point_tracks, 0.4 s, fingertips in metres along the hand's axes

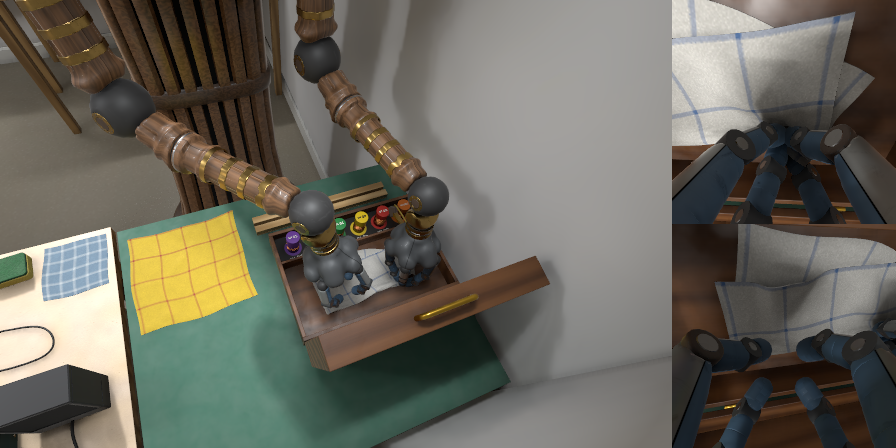R 18 147 879, 22 59 78, 90 19 -39, 40, tips 0 -30 179, 30 0 179, 0 30 179, -30 0 179. L 176 141 958, -5 70 71, 40 -64 66, 0, tips 0 13 180, 11 2 182, 0 -5 182, -12 -2 181. Camera 922, 9 -49 -87
0: (331.0, 258.7, 0.786)
1: (331.1, 281.6, 0.891)
2: (354.0, 287.9, 0.868)
3 thumb: (0.000, -0.030, 0.179)
4 index: (0.030, 0.000, 0.179)
5 middle: (0.000, 0.030, 0.179)
6 ring: (-0.030, 0.000, 0.179)
10: (411.8, 247.2, 0.873)
11: (403.8, 274.6, 0.965)
12: (401.7, 280.3, 0.952)
13 thumb: (0.000, 0.013, 0.180)
14 index: (0.011, 0.002, 0.182)
15 middle: (0.000, -0.005, 0.182)
16 ring: (-0.012, -0.002, 0.181)

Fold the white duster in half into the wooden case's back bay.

0: (330.0, 258.6, 0.787)
1: (330.2, 281.5, 0.892)
2: (353.0, 287.8, 0.868)
4 index: (0.031, 0.000, 0.179)
5 middle: (0.000, 0.029, 0.179)
6 ring: (-0.031, 0.000, 0.179)
10: (411.4, 247.1, 0.875)
11: (403.5, 274.3, 0.967)
12: (401.3, 280.0, 0.954)
13 thumb: (0.000, -0.026, 0.150)
14 index: (-0.042, 0.000, 0.131)
15 middle: (0.000, 0.051, 0.130)
16 ring: (0.041, 0.000, 0.132)
